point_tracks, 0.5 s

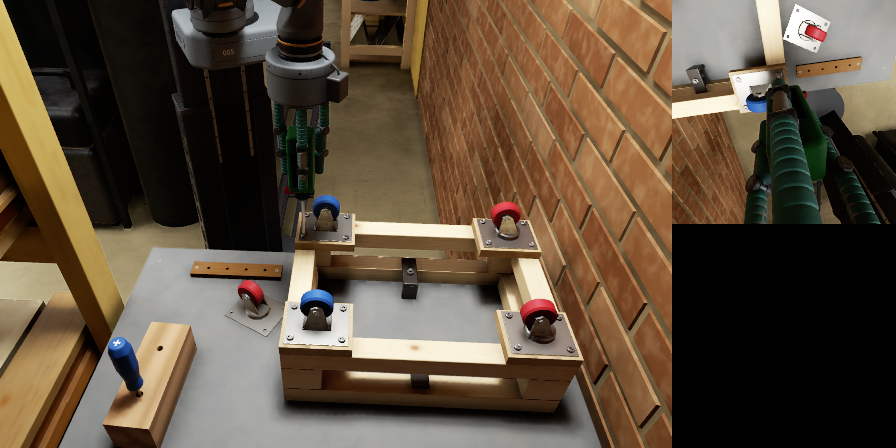R -56 -89 840, -3 78 63, -83 33 -44, 48. Base. Camera 775, 1 -76 -65
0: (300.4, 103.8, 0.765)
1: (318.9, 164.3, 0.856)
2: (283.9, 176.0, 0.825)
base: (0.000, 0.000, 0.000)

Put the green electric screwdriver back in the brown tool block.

0: (269.1, 96.0, 0.720)
1: (289.8, 161.9, 0.808)
2: (256.4, 172.3, 0.782)
